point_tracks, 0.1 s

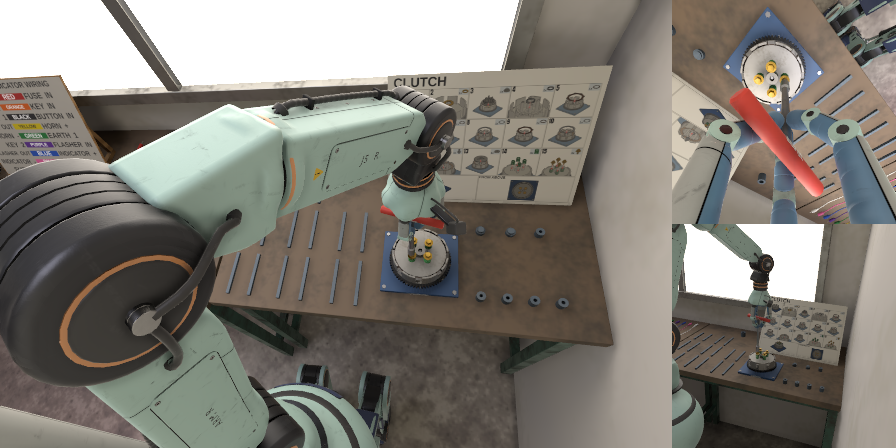R 137 0 650, 18 46 87, -98 18 10, 5, tips 0 -9 146, 10 6 146, -9 6 146. Base. Camera 810, -18 -47 -87
0: (412.1, 186.0, 0.546)
1: (418.5, 221.9, 0.649)
2: (404.7, 224.4, 0.651)
3: (0.000, -0.009, 0.146)
4: (0.010, 0.006, 0.146)
5: (-0.009, 0.006, 0.146)
base: (0.000, 0.000, 0.000)

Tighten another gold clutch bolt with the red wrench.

0: (412.8, 186.2, 0.546)
1: (417.7, 222.4, 0.649)
2: (406.5, 224.3, 0.651)
3: (0.000, 0.000, 0.142)
4: (-0.005, 0.000, 0.138)
5: (0.005, -0.001, 0.138)
